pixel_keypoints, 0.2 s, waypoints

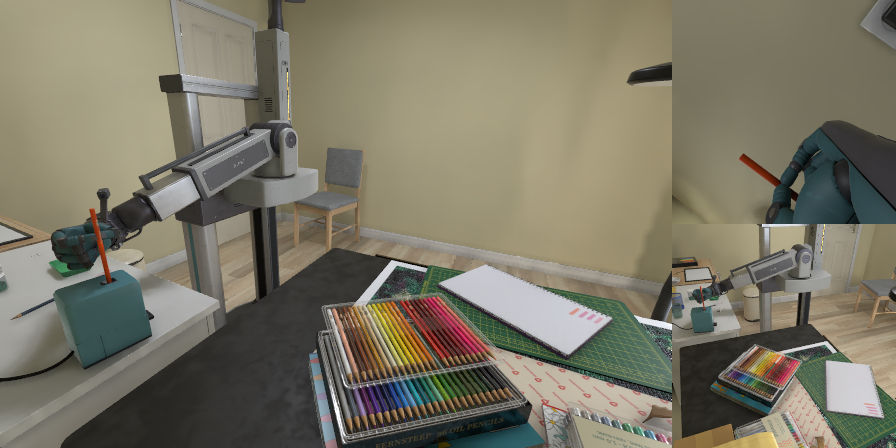R -405 27 523, 90 2 -43, -42 22 -88, 0, tips 19 40 104, 20 53 103, 7 32 70, -8 29 64, -17 31 57. Camera 412, 2 -95 -32

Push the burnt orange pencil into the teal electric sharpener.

R230518500273519504258525495t499508494i501494496m500500500r500500499l501500500
